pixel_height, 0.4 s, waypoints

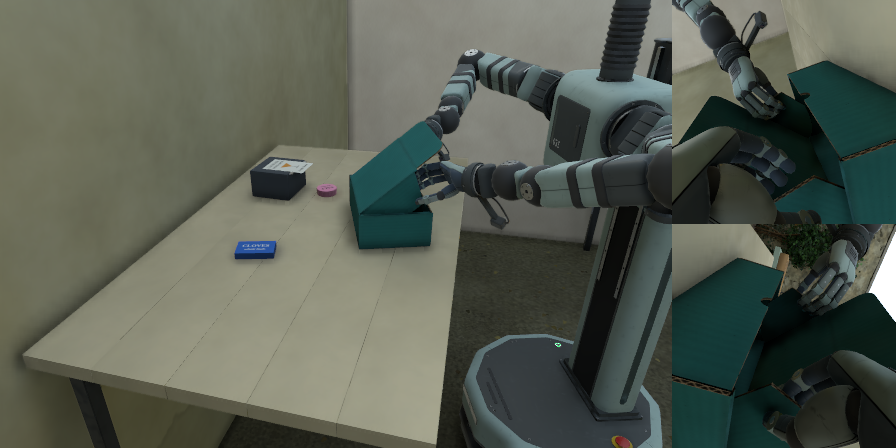R 137 412 1128, -85 50 -14, -1 -27 -96, 0, tips 12 36 103, 17 47 104, 4 48 104, -10 51 102. L 165 404 924, -86 48 15, -5 22 -98, 35, tips 13 -15 104, 18 -64 106, 4 -61 105, -10 -63 102. Base. Camera 525, -1 45 89, 100 2 0

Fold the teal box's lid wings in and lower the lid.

R394163112500500500500t503512495i499491497m500498499r500499500 L433188139505505489510t500505500i500494500m500493500r500494500 B500500500
